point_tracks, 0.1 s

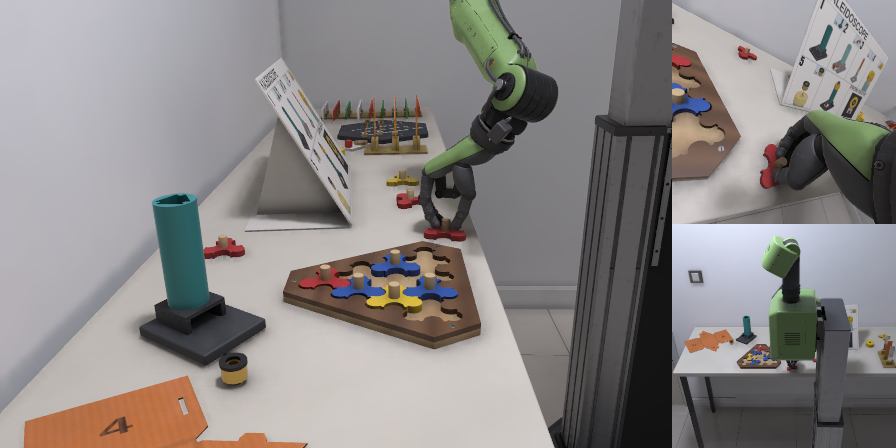R 173 -6 912, 5 94 34, -82 -16 56, 15, tips 15 32 124, 24 62 125, 6 62 125, -10 40 66. Base. Camera 344, -4 -94 -35
0: (447.1, 143.0, 0.871)
1: (456.7, 220.8, 0.902)
2: (435.8, 217.3, 0.922)
3: (0.015, 0.032, 0.124)
4: (0.024, 0.062, 0.125)
5: (0.006, 0.062, 0.125)
6: (-0.010, 0.040, 0.066)
base: (0.000, 0.000, 0.000)

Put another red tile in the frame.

0: (447.4, 143.1, 0.871)
1: (456.7, 221.0, 0.902)
2: (435.9, 217.5, 0.922)
4: (0.024, 0.060, 0.126)
5: (0.006, 0.060, 0.125)
6: (-0.010, 0.040, 0.067)
